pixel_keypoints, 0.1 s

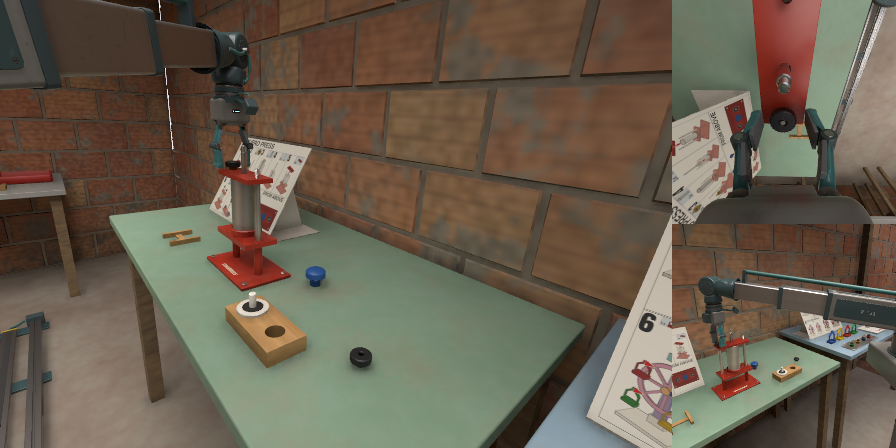R -237 -143 766, -5 95 30, -72 17 -67, 54. Base. Camera 353, 5 -95 -30

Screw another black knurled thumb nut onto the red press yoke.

R394318497 B500500500
